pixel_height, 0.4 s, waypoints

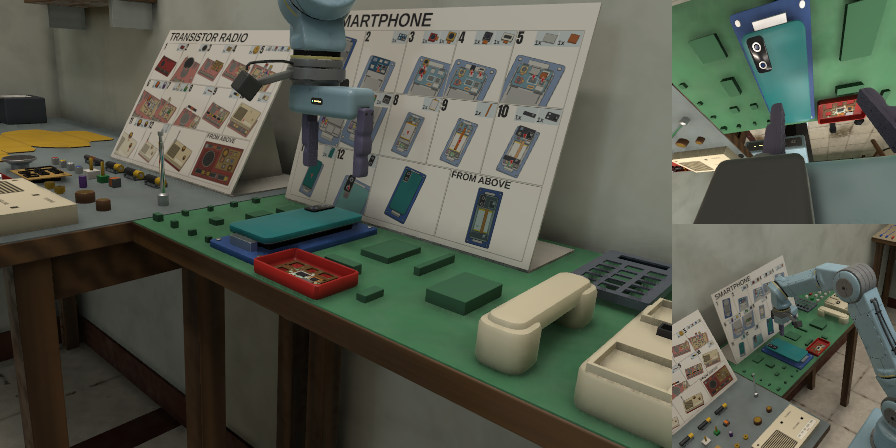R -22 117 701, 0 100 0, 72 0 -69, 72. Camera 222, 1 28 96, 100 -4 0

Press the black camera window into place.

R284137138500500500500
